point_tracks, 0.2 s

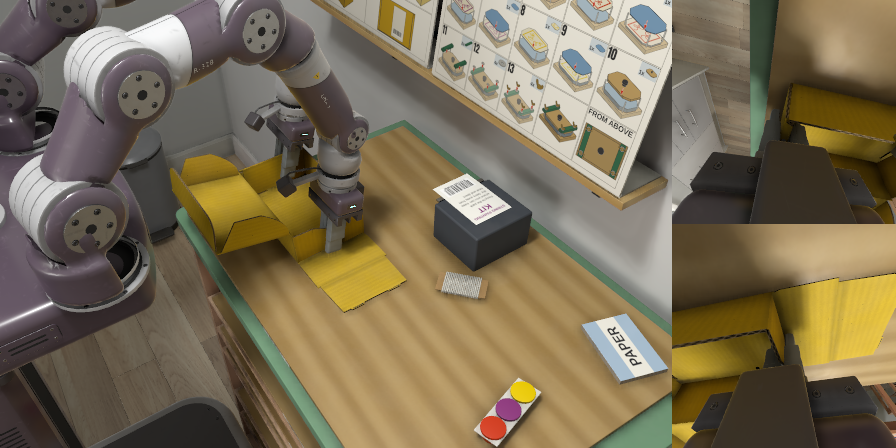R -9 32 1149, -8 79 60, 52 55 -66, 7. L -99 -107 1285, -15 77 63, 53 60 -60, 14. Base. Camera 814, -6 -74 -67
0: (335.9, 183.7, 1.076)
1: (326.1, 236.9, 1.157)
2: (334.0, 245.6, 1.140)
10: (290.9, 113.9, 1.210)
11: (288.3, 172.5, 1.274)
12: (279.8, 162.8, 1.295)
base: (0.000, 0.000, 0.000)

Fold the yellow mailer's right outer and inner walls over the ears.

0: (335.4, 188.1, 1.083)
1: (325.7, 241.8, 1.161)
2: (331.8, 248.5, 1.148)
10: (291.8, 114.6, 1.209)
11: (288.1, 172.1, 1.277)
12: (280.8, 163.8, 1.294)
